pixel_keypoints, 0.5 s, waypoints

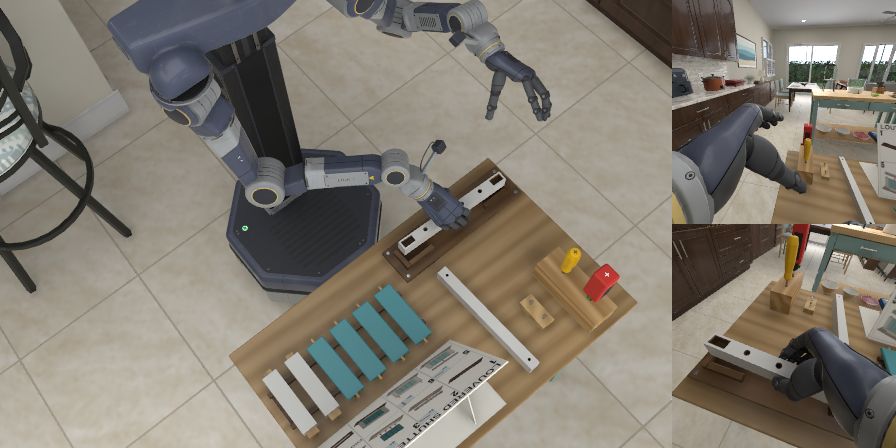R 303 -40 1871, 44 9 89, 61 70 -37, 20, tips 15 28 124, 21 63 125, 3 63 125, -13 62 122, -27 62 109. L 383 -233 1633, 8 97 25, -80 -9 60, 96, tips 15 12 123, 21 -106 124, 4 -106 125, -13 -107 122, -28 -104 102. Base. Camera 1779, -8 -41 -91

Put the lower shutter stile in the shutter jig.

R608465501619468500626479503t499525492i500486495m501492497r500497499l501498499 L676251500t500500500i500500500m500500500 B499500500
